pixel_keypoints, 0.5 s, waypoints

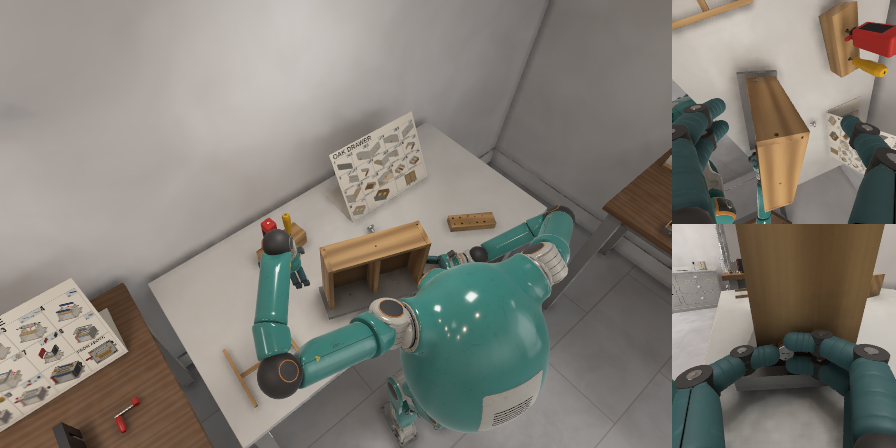R 301 180 1559, -96 26 -12, -28 -77 58, 4, tips 0 -12 129, 12 8 130, -12 9 130. L -112 115 1249, 12 29 95, -29 -90 31, 110, tips 0 65 145, 12 -63 147, -12 -63 147. Base. Camera 1403, -2 -60 -80

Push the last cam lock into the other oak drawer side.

R611559500581575502579570498t500502499i500497498m500497498 L452544500455525501467591499t500500500i500500500m500500500 B500500500
